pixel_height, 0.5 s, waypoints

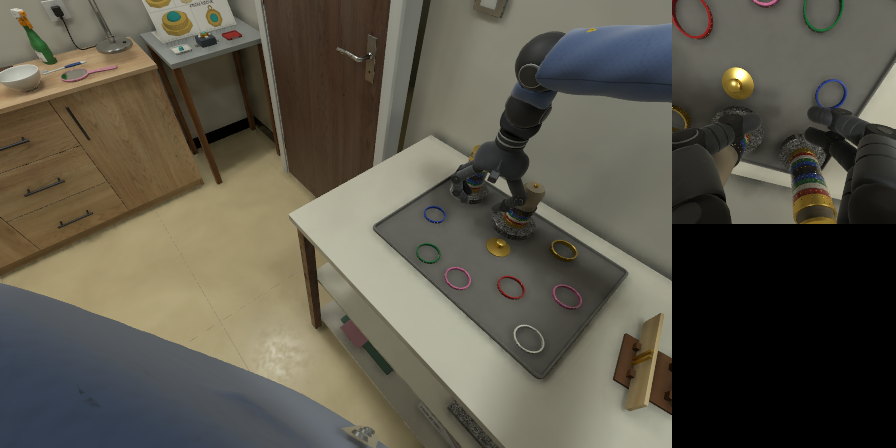R 365 603 573, -1 100 1, -82 -1 58, 56, tips 0 -40 166, 15 38 167, -15 38 167. Camera 704, 0 77 64, 100 0 0

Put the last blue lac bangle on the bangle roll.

R437207038500500499499t500500497i500500498m500500498
